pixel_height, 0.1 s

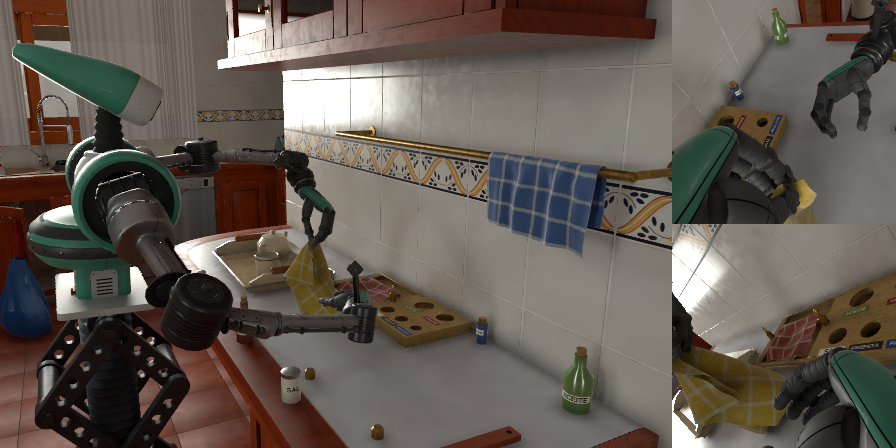R -12 465 1204, -69 20 70, 72 8 69, 31, tips 15 24 125, 21 70 125, 4 70 125, -12 70 122, -28 73 109. L -64 366 1359, -22 93 -29, -91 -8 41, 0, tips 19 -50 120, 22 -61 127, 4 -50 122, -13 -50 122, -27 -52 109. Base. Camera 591, 0 23 97, 100 1 0

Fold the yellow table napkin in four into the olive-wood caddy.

R332297126500500500501t500500500i500500500m500500500r500500500l500501500 Lt501475485i498526489m500504498r500500500l500500500
